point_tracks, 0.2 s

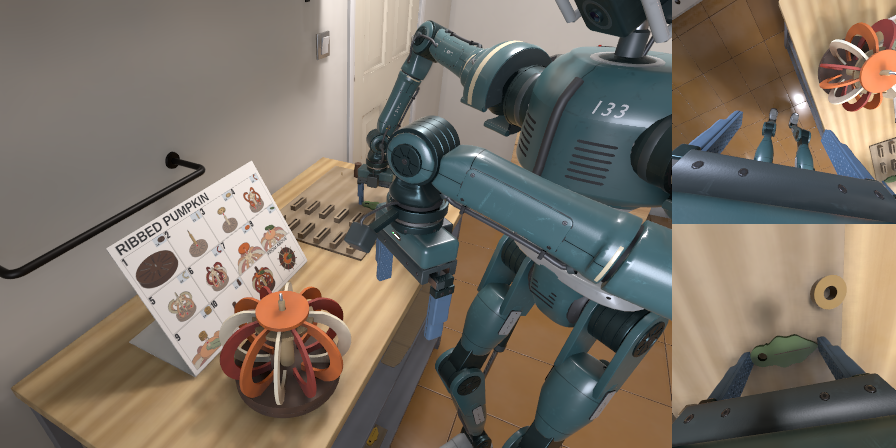R 127 -66 1386, 2 85 53, 91 21 -36, 89. L 93 97 572, 1 84 54, -41 -49 77, 110. Base. Camera 719, -1 -84 -54
0: (376.2, 167.8, 1.322)
1: (358.9, 199.0, 1.405)
2: (391.3, 205.6, 1.366)
10: (414.2, 219.9, 0.506)
11: (381.6, 268.5, 0.622)
12: (435.0, 330.6, 0.522)
base: (0.000, 0.000, 0.000)

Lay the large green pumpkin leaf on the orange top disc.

0: (376.2, 164.7, 1.315)
1: (360.3, 196.5, 1.397)
2: (389.8, 202.4, 1.361)
